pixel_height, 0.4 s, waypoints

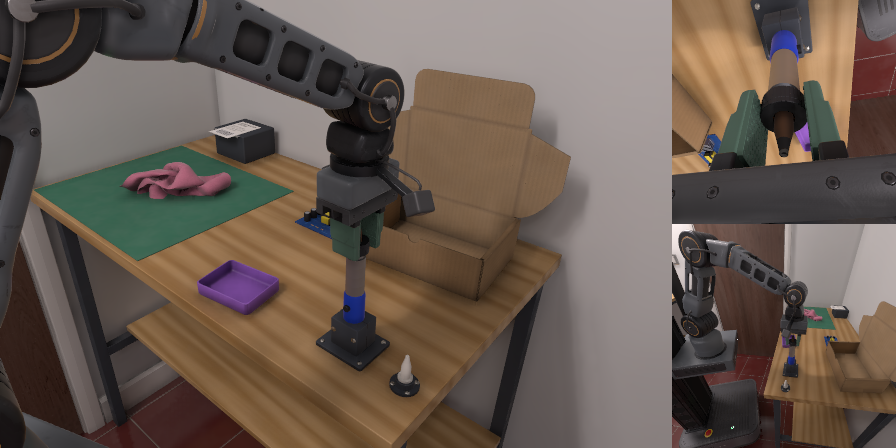R 30 335 562, 0 100 0, -67 0 -75, 31. Camera 510, 1 48 88, 100 -1 0

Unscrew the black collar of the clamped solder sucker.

R356240176500487499510
